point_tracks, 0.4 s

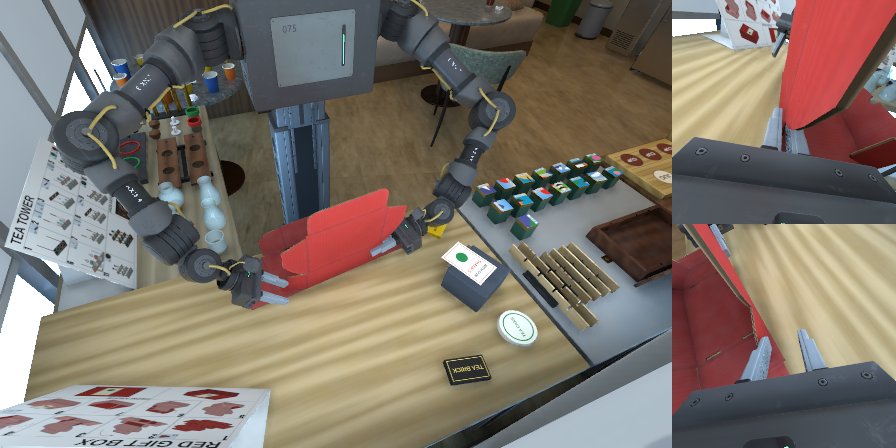R -131 166 835, 75 37 54, 12 74 -67, 38. L 101 69 931, -87 47 -11, -44 -67 60, 7. Base. Camera 787, 1 -67 -74
0: (236.8, 276.9, 0.770)
1: (281.3, 280.9, 0.855)
2: (281.6, 301.7, 0.816)
10: (409.6, 227.5, 0.944)
11: (369.5, 244.9, 0.939)
12: (374.5, 252.0, 0.923)
base: (0.000, 0.000, 0.000)

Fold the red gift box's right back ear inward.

0: (240.3, 272.9, 0.786)
1: (282.5, 266.7, 0.884)
2: (288.0, 296.5, 0.826)
10: (409.6, 227.5, 0.944)
11: (370.3, 246.0, 0.937)
12: (374.0, 251.3, 0.925)
